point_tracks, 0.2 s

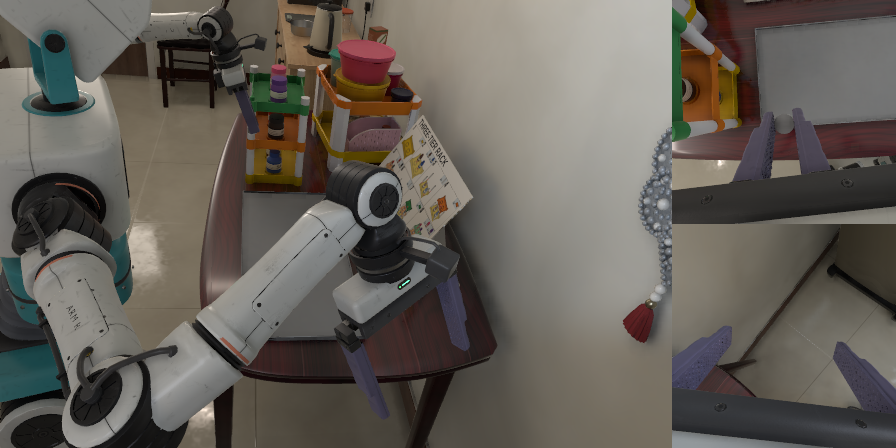R 106 184 659, 30 83 47, -78 50 -38, 128. L -209 -249 1331, 22 75 62, 20 59 -79, 23. Base. Camera 1626, 12 -81 -58
0: (396.1, 296.7, 0.602)
1: (460.6, 335.9, 0.687)
2: (375.0, 407.4, 0.631)
10: (236.1, 80.6, 1.257)
11: (252.9, 128.1, 1.315)
12: (251.7, 120.7, 1.348)
base: (0.000, 0.000, 0.000)

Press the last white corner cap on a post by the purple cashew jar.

0: (396.0, 296.7, 0.603)
1: (460.5, 336.0, 0.687)
2: (375.0, 407.5, 0.631)
10: (236.7, 59.5, 1.274)
11: (253.4, 106.0, 1.338)
12: (252.1, 100.8, 1.363)
